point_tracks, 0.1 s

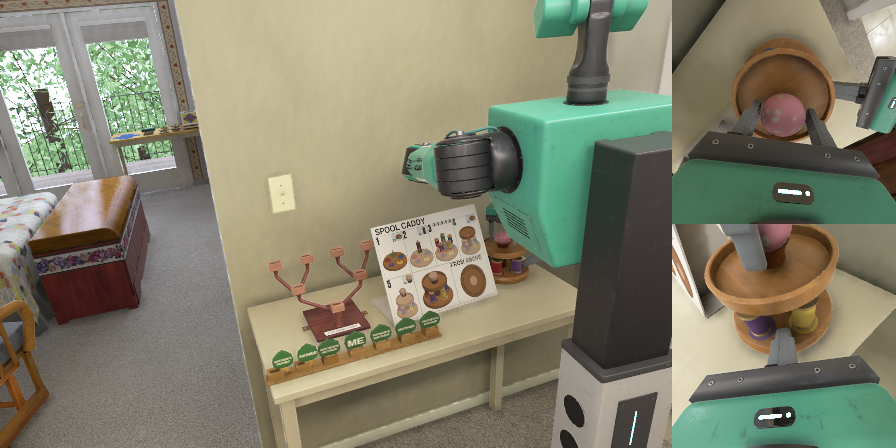R 655 134 1657, -75 46 47, 29 -41 87, 0. L 572 53 1644, 10 92 38, 86 12 -50, 66. Base. Camera 849, -9 -92 -38
0: (559.0, 246.7, 1.601)
1: (525.3, 263.4, 1.648)
2: (525.0, 260.6, 1.665)
10: (503.5, 205.8, 1.598)
11: (515.4, 240.2, 1.623)
12: (489.5, 236.8, 1.666)
base: (0.000, 0.000, 0.000)

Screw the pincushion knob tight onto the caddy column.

0: (558.9, 249.6, 1.603)
1: (525.8, 267.0, 1.650)
2: (525.5, 264.3, 1.667)
10: (503.6, 205.8, 1.599)
11: (515.0, 237.7, 1.642)
12: (489.3, 239.3, 1.648)
